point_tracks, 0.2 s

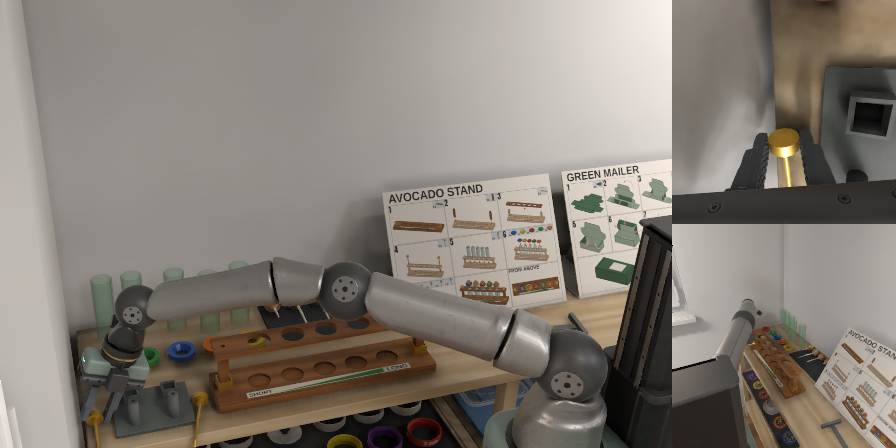R -429 340 1433, -40 88 26, 83 22 52, 29. Base. Camera 985, 3 -89 -45
0: (117.5, 356.4, 1.401)
1: (82.2, 411.2, 1.420)
2: (109.0, 413.8, 1.445)
base: (0.000, 0.000, 0.000)

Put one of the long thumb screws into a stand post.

0: (117.7, 353.2, 1.396)
1: (90.5, 408.4, 1.424)
2: (101.5, 409.4, 1.435)
